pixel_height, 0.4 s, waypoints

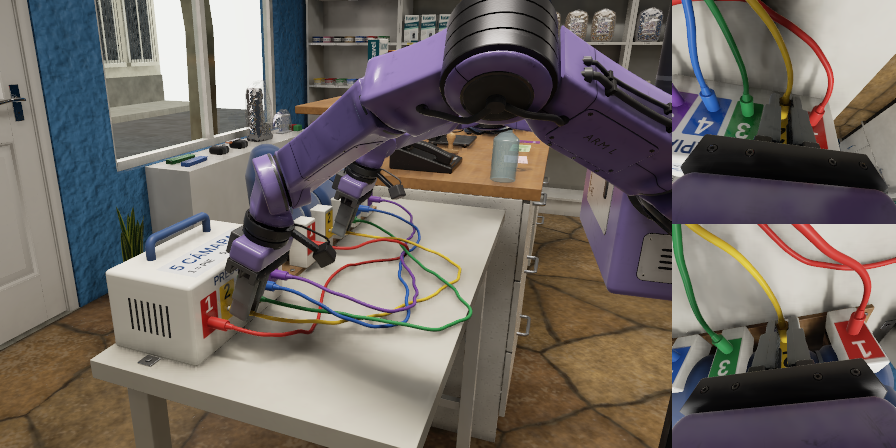R 12 364 1064, -31 94 13, -39 0 -92, 14. L -135 364 707, -31 94 13, -39 0 -92, 14. Base. Camera 428, 0 32 95, 100 0 0

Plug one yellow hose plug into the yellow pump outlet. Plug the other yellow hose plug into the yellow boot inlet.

R330227062500500501486 L230304061501500501487 B499500500
